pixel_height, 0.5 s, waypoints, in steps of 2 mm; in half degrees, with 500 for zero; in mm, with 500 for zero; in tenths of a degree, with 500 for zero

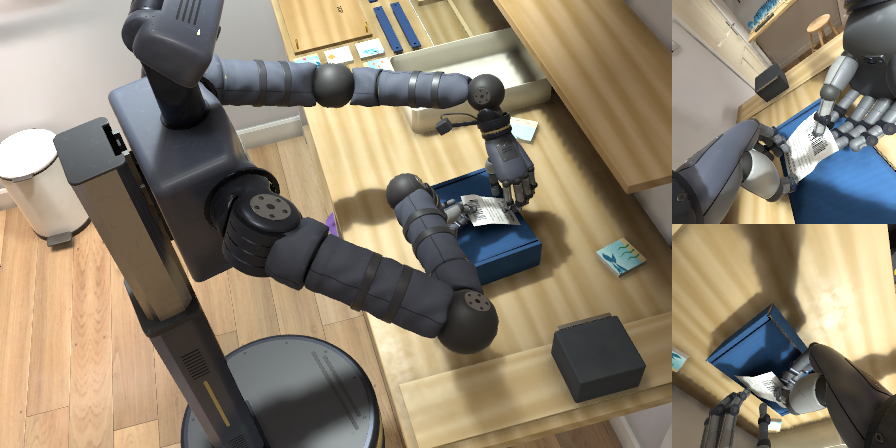R 124 1132 989, 77 33 55, -33 94 -10, 0, tips 15 39 124, 21 49 125, 4 50 124, -13 47 122, -27 49 109. L 193 1136 1025, -1 100 1, -38 -1 93, 34, tips 15 -22 124, 21 -71 125, 4 -72 125, -13 -71 122, -27 -74 109. Base. Camera 2030, -10 75 66, 99 13 0

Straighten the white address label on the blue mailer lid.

R469212449t503515494i500490496m500494497r500500500l500500500 L501210434500499499501t500500500i500499501m500500500r500500500l500500500 B500500500
